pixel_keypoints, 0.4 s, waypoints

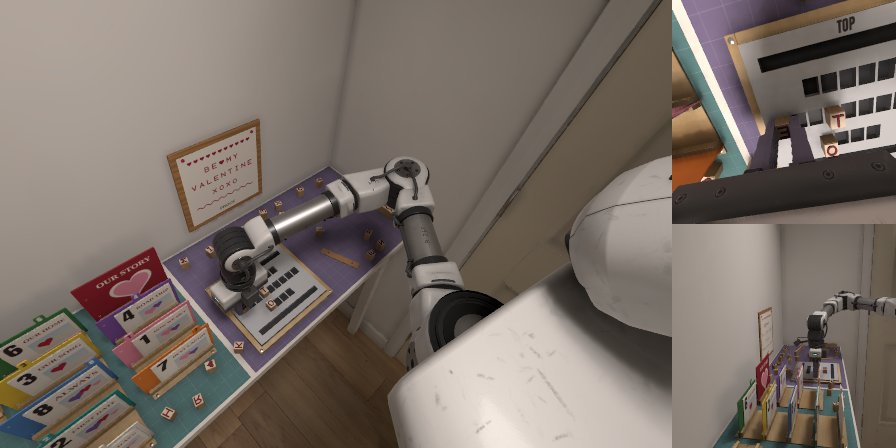R -214 190 794, -13 65 75, 68 -49 54, 15. Base. Camera 780, 14 -64 -75

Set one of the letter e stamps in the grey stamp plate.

R403580500398631495416611505 B500500500
